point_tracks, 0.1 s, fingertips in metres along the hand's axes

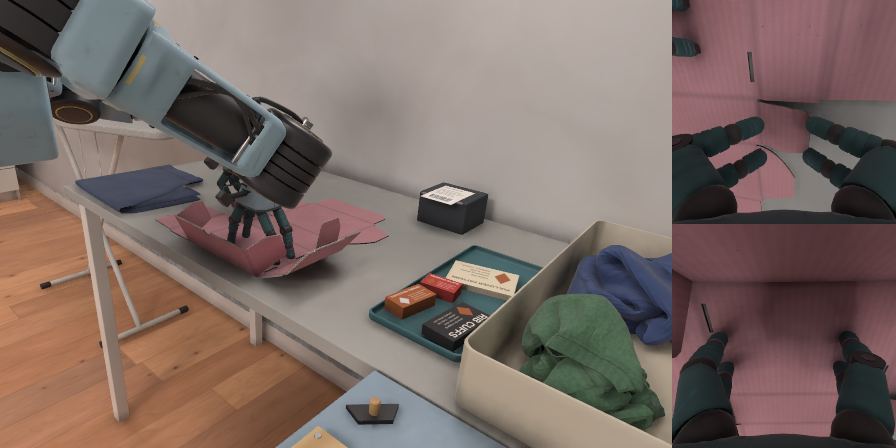R -148 40 920, -5 93 38, -75 -28 60, 112, tips 19 -66 131, 19 66 132, -19 66 131, -19 -67 131. L -206 -42 1085, 6 95 29, -75 -16 64, 36, tips 19 27 111, 19 -25 109, -19 -25 109, -19 27 111. Base. Camera 404, 5 -93 -38
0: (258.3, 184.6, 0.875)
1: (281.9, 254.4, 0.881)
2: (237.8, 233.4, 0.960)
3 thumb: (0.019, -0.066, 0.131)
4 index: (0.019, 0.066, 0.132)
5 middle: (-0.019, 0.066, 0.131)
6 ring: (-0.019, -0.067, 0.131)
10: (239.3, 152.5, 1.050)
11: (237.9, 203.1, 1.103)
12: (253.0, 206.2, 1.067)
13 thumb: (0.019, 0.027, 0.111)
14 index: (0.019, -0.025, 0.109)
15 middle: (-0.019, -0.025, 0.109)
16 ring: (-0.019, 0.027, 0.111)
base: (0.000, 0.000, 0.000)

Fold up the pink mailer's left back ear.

0: (258.3, 189.0, 0.879)
1: (279.9, 257.6, 0.887)
2: (239.6, 238.3, 0.959)
3 thumb: (0.019, -0.061, 0.134)
4 index: (0.019, 0.061, 0.134)
5 middle: (-0.019, 0.063, 0.133)
6 ring: (-0.019, -0.061, 0.134)
10: (248.8, 144.0, 1.021)
11: (248.0, 196.6, 1.071)
12: (261.5, 199.1, 1.040)
13 thumb: (0.019, 0.023, 0.109)
14 index: (0.019, -0.020, 0.107)
15 middle: (-0.019, -0.020, 0.107)
16 ring: (-0.019, 0.021, 0.108)
base: (0.000, 0.000, -0.001)
